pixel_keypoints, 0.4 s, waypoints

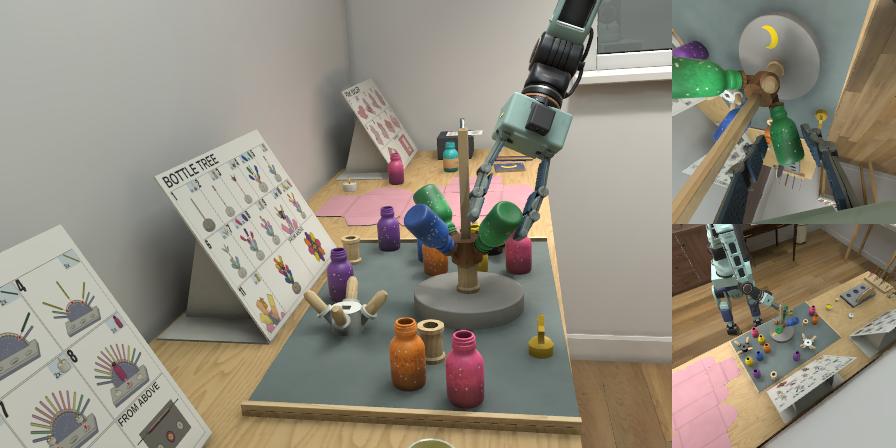R 237 -11 993, -38 88 -28, 92 39 -1, 60. Base. Camera 458, -8 -96 -28

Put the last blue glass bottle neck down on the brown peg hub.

R697350531649438534700466530
